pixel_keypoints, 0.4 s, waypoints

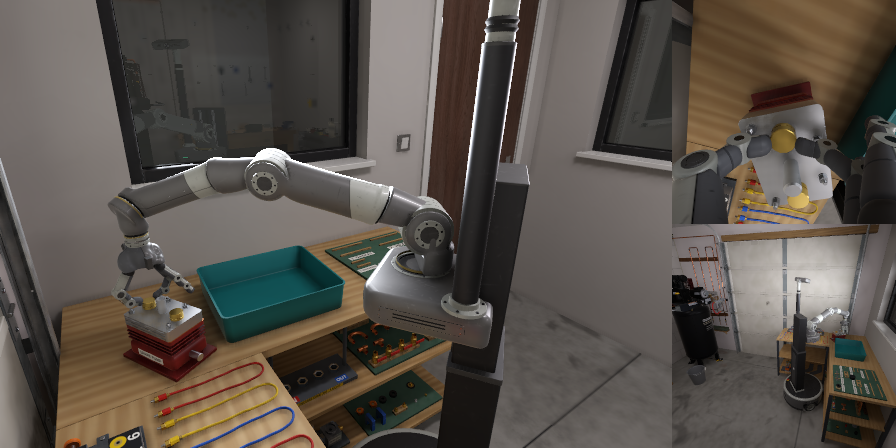R -533 216 1093, 0 94 35, 69 -25 68, 27, tips 0 -27 159, 30 110 169, 0 23 161, -30 110 168. Base. Camera 753, 0 -94 -35

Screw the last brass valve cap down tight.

R306556500303618498323607502t500498500i500503497m500502500r500503497 B500500500
